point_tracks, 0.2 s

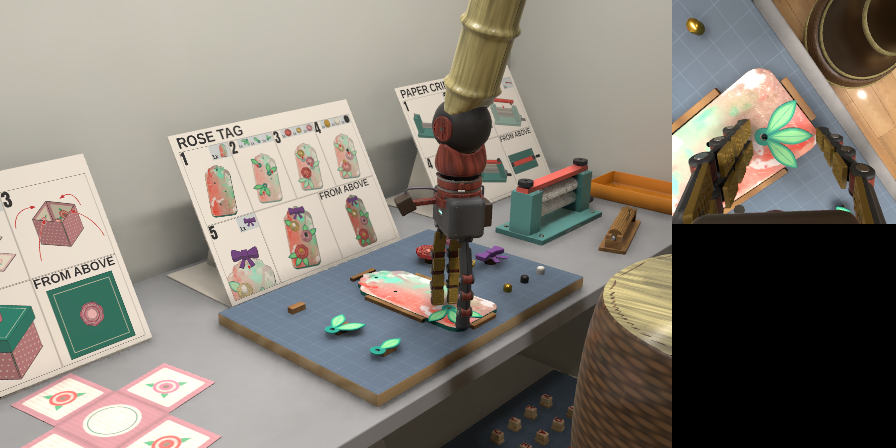R 179 122 1222, 1 94 34, 17 33 -93, 73. Camera 582, -1 -94 -34
0: (456.3, 229.0, 1.181)
1: (444.0, 290.6, 1.265)
2: (462.9, 317.0, 1.179)

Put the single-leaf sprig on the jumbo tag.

0: (456.7, 227.0, 1.180)
1: (444.2, 288.8, 1.264)
2: (463.1, 315.0, 1.177)
